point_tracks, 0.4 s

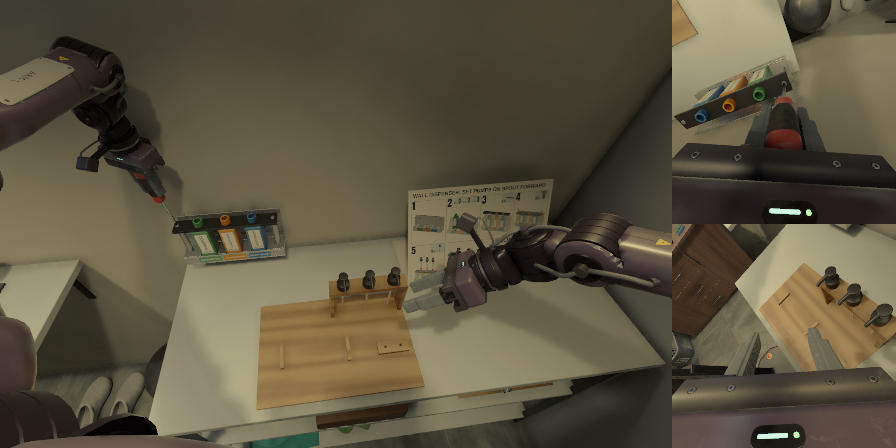R 144 131 563, -74 42 52, 40 -35 85, 56. L -429 -83 716, -1 62 78, -94 -27 20, 29. Base. Head 16 47. Camera 810, 0 -68 -73
0: (477.6, 272.8, 0.500)
1: (409.2, 306.4, 0.531)
2: (416.8, 283.8, 0.595)
10: (124.7, 145.5, 0.622)
11: (143.3, 184.9, 0.721)
12: (160.4, 190.0, 0.712)
base: (0.000, 0.000, 0.000)
head: (0.280, 0.820)

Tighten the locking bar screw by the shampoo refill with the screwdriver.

0: (477.4, 272.4, 0.501)
1: (409.1, 306.1, 0.531)
2: (416.7, 283.6, 0.595)
10: (125.4, 145.9, 0.625)
11: (152.7, 184.9, 0.725)
12: (152.0, 190.7, 0.713)
